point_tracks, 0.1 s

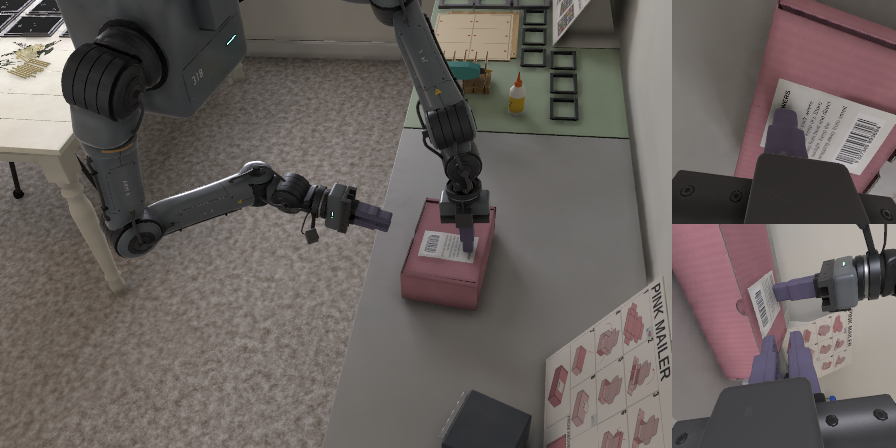R 102 -6 1456, 95 29 -14, 9 -68 -73, 13. L 272 41 1437, 18 78 61, -96 1 27, 0. Base. Camera 1131, -10 -72 -68
0: (329.4, 204.1, 1.473)
1: (382.6, 225.6, 1.468)
2: (384.9, 214.8, 1.443)
10: (463.3, 196.3, 1.364)
11: (462.3, 242.8, 1.439)
12: (472.1, 242.8, 1.434)
base: (0.000, 0.000, 0.000)

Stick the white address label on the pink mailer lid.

0: (316.2, 201.3, 1.437)
1: (368.7, 227.4, 1.442)
2: (372.6, 217.0, 1.417)
10: (458.6, 191.4, 1.359)
11: (457.9, 238.4, 1.434)
12: (467.8, 238.4, 1.429)
